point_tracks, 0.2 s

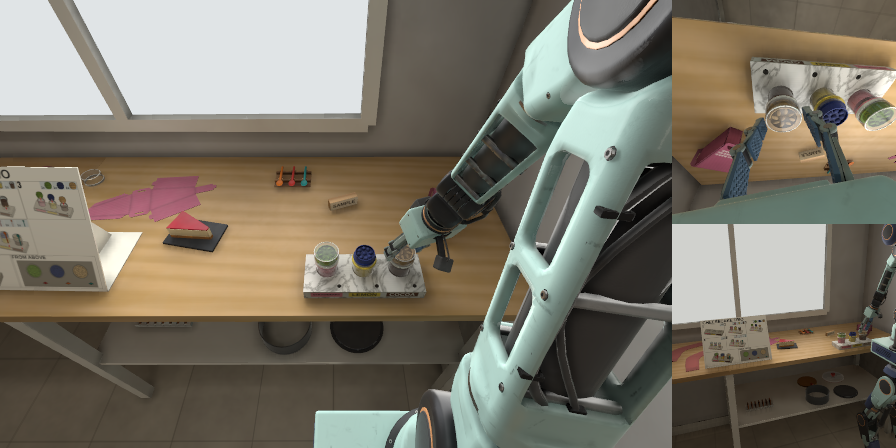R 159 58 712, -13 39 91, -94 24 -23, 64. Base. Camera 1534, 0 -67 -74
0: (424.1, 229.2, 0.602)
1: (419.9, 243.6, 0.721)
2: (387.3, 253.3, 0.702)
base: (0.000, 0.000, 0.000)

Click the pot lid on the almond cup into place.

0: (424.3, 229.2, 0.601)
1: (420.9, 243.4, 0.721)
2: (386.5, 253.6, 0.701)
